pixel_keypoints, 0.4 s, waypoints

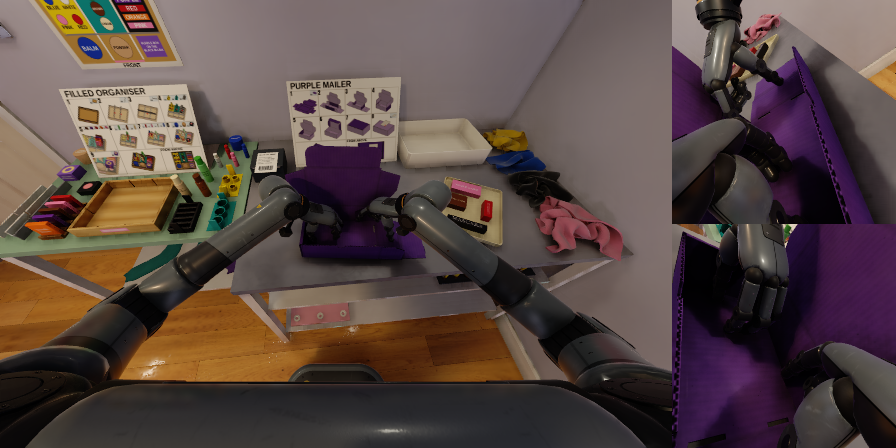R 124 9 701, -3 60 80, -72 -57 40, 71, tips 17 -13 122, 29 105 123, 6 44 75, -13 40 67. L -36 37 692, 0 60 80, -97 20 -15, 47, tips 17 -16 124, 26 -79 125, 6 -79 124, -15 -79 121. Base. Head 0 53. Camera 591, 0 -61 -79

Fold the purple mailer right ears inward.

R555468467557519473535496469t500500500i499493502m500500500r500500500 L486484517475523513499517515t502500500i500499500m500500500r500500500 B500500500
